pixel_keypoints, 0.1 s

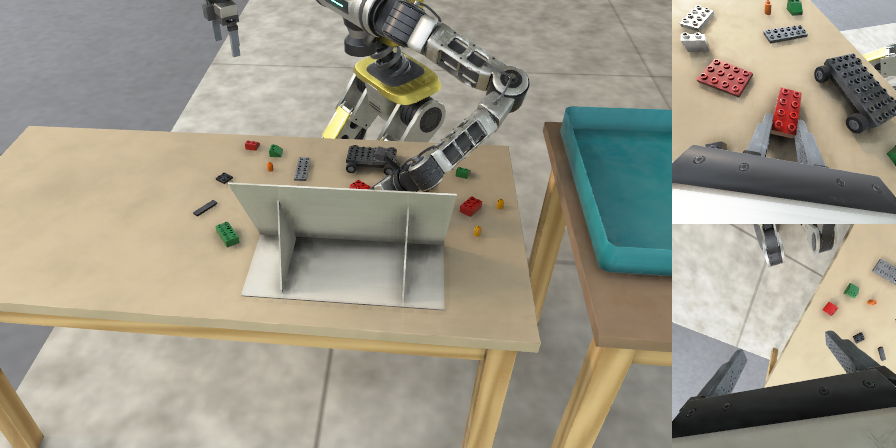R -295 -485 1652, 3 76 65, 52 54 -65, 110. L 85 -75 1508, -53 17 83, 68 -50 54, 31. Base. Camera 948, -3 -76 -65

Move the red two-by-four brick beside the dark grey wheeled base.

L563437500543442504524465495 B500500500
